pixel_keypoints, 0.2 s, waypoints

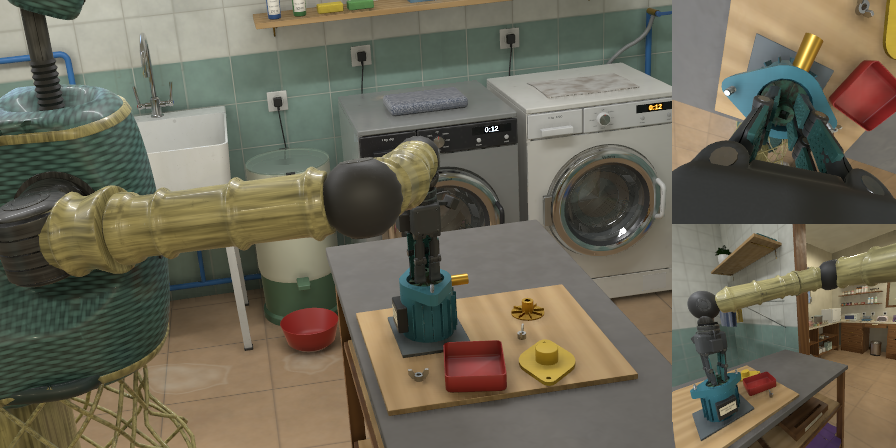R 175 91 1892, 9 93 36, 23 34 -91, 21. Camera 934, -9 -93 -36

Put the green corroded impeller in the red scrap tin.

R584481499585562494589568505
